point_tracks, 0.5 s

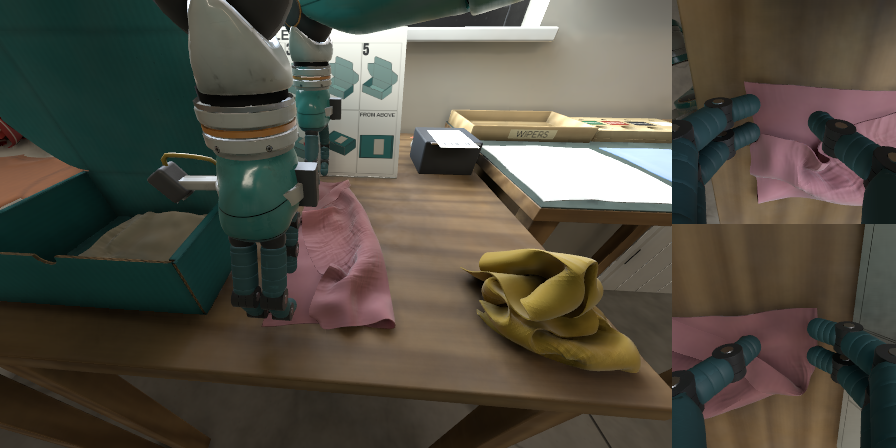R -37 -99 458, 0 79 61, 8 -61 79, 34, tips 0 -26 145, 12 25 147, -12 25 147. L -57 61 252, -1 79 61, 8 -61 79, 35, tips 0 27 146, 12 -25 147, -12 -26 146. Base. Head -12 38. Camera 240, 0 -79 -61
0: (312.4, 105.2, 0.384)
1: (313.9, 178.9, 0.436)
2: (317.7, 166.8, 0.479)
3: (0.000, -0.026, 0.145)
4: (0.012, 0.025, 0.147)
5: (-0.012, 0.025, 0.147)
10: (261.6, 178.2, 0.178)
11: (288.3, 260.4, 0.273)
12: (275.3, 301.7, 0.230)
13: (0.000, 0.027, 0.146)
14: (0.012, -0.025, 0.147)
15: (-0.012, -0.026, 0.146)
base: (0.000, 0.000, 0.000)
head: (-0.210, 0.662)

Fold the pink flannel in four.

0: (312.9, 116.4, 0.394)
1: (314.4, 187.2, 0.446)
2: (318.1, 174.6, 0.489)
10: (266.6, 196.6, 0.191)
11: (290.4, 269.1, 0.286)
12: (278.4, 309.6, 0.243)
14: (0.012, -0.026, 0.146)
15: (-0.012, -0.025, 0.146)
